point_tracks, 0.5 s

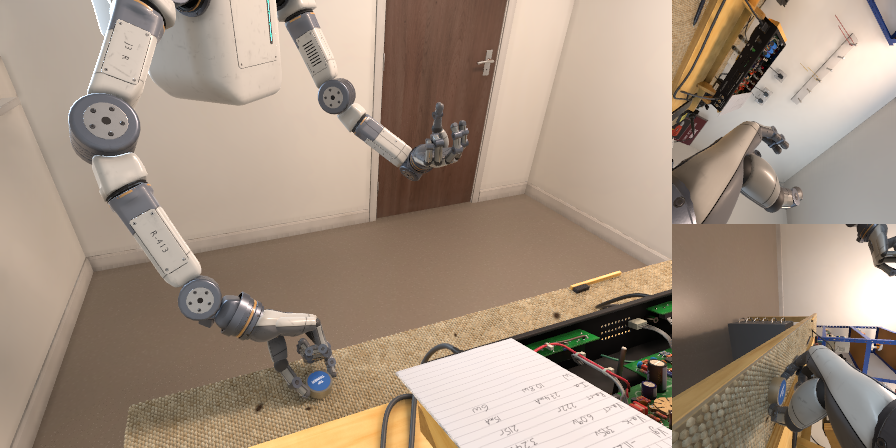R -29 243 605, 48 87 -9, 75 -35 56, 23, tips 15 20 124, 15 72 125, 6 44 67, -10 40 60, -21 40 54. L 222 -208 761, -12 -66 -74, -30 -69 66, 58, tips 15 -10 124, 24 -83 125, 7 -83 125, -10 -41 66, -21 -39 59. Camera 533, -1 -86 -51
0: (280.7, 309.4, 0.616)
1: (305.6, 385.7, 0.593)
2: (326.9, 369.9, 0.617)
3: (0.015, 0.020, 0.124)
4: (0.015, 0.072, 0.125)
5: (0.006, 0.044, 0.067)
6: (-0.010, 0.040, 0.060)
7: (-0.021, 0.040, 0.054)
10: (442.1, 164.7, 0.850)
11: (438.0, 108.0, 0.787)
12: (457.6, 128.0, 0.736)
13: (0.015, -0.010, 0.124)
14: (0.024, -0.083, 0.125)
15: (0.007, -0.083, 0.125)
16: (-0.010, -0.041, 0.066)
17: (-0.021, -0.039, 0.059)

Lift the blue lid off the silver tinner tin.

0: (279.8, 281.9, 0.592)
1: (309.7, 357.6, 0.573)
2: (324.2, 347.4, 0.589)
3: (0.016, 0.034, 0.121)
4: (0.016, 0.060, 0.123)
5: (0.006, 0.044, 0.063)
6: (-0.010, 0.041, 0.056)
7: (-0.021, 0.041, 0.051)
10: (441.7, 165.0, 0.846)
11: (437.7, 108.1, 0.783)
12: (457.3, 128.2, 0.731)
16: (-0.010, -0.041, 0.067)
17: (-0.021, -0.039, 0.060)
